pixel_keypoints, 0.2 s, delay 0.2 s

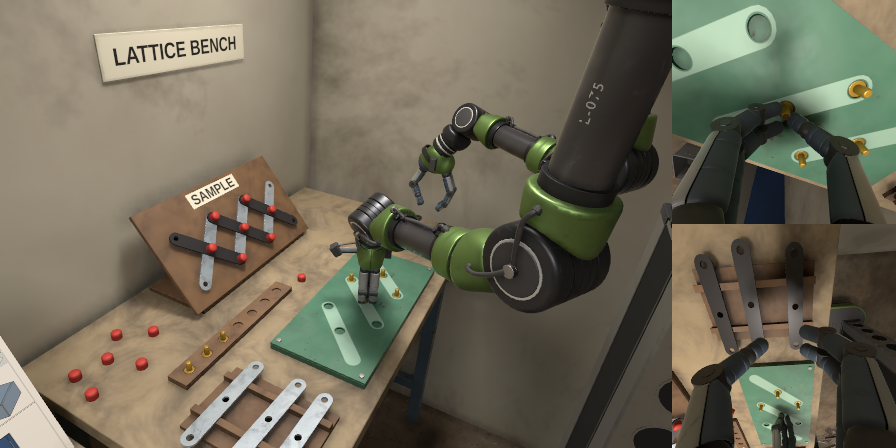R 250 -58 1180, -4 88 47, 90 24 -37, 34, tips 0 -26 145, 12 25 146, -12 25 146. L 68 154 971, -4 88 48, 9 -47 88, 3, tips 0 12 146, 12 -11 147, -12 -7 146. Base. Camera 613, 5 -88 -47

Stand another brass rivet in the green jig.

R599401500581462501604470499t500500500i500500500m500500500 L530525487526589493526604482t500505500i500494500m500493501 B500500500
